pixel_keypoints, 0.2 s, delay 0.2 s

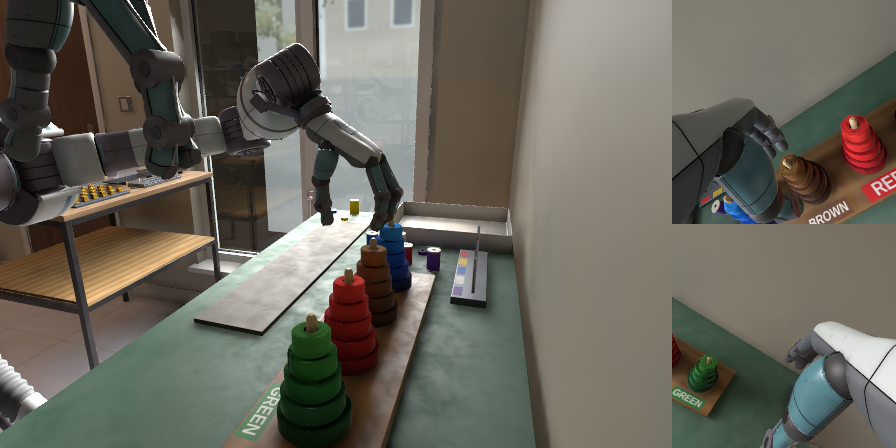R -174 -59 311, 1 96 29, 94 9 -32, 119, tips 21 -14 152, 30 130 154, 6 130 155. L 27 -12 716, 2 96 29, -94 -9 34, 65, tips 21 -15 153, 30 -100 154, 6 -101 155. Base. Camera 1246, -1 -96 -29

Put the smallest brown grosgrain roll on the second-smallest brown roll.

R225115501189372501337379501t500500500i500500500m500500500 L460352534435456537491463529t500510500i500490500m500490500 B500500500
